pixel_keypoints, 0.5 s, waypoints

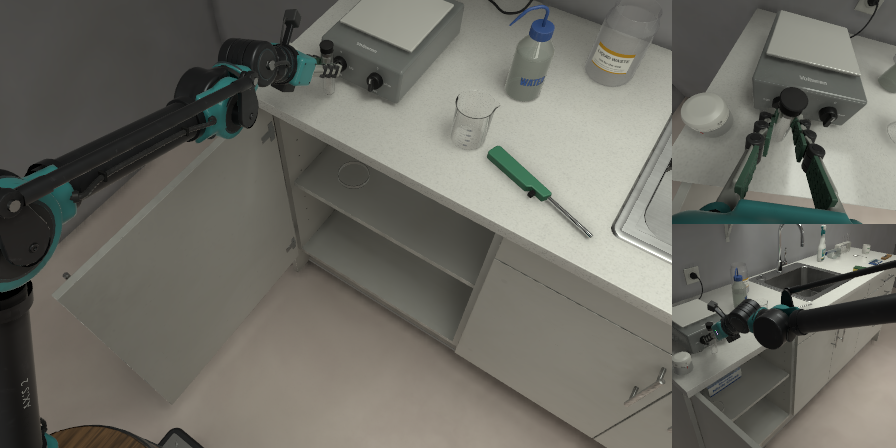R -19 -316 1119, 48 -22 85, 81 48 -34, 24. Camera 1245, -4 -53 -84

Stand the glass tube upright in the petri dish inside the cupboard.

R425291438456291443464297450
